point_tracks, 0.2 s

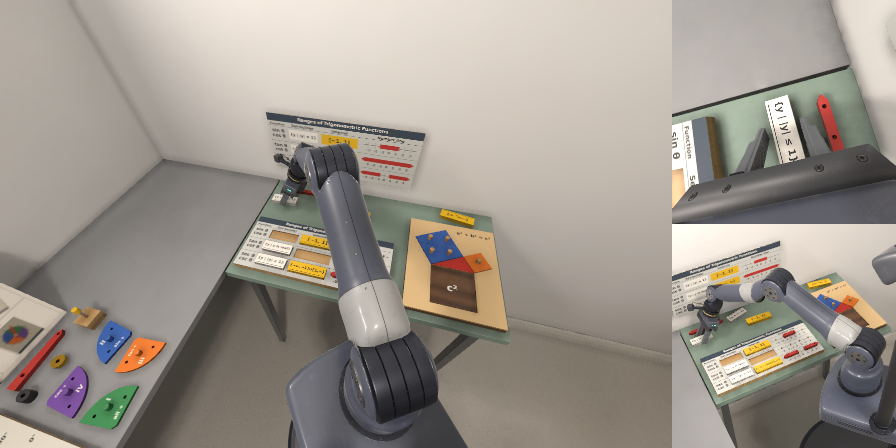R -191 -100 1001, -44 50 74, 22 -74 63, 47. Base. Camera 719, 0 -65 -76
0: (294.8, 176.0, 0.912)
1: (281.1, 202.4, 0.980)
2: (287.2, 190.4, 1.022)
base: (0.000, 0.000, 0.000)

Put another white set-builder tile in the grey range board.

0: (294.9, 176.1, 0.912)
1: (283.1, 198.8, 0.992)
2: (285.5, 193.9, 1.009)
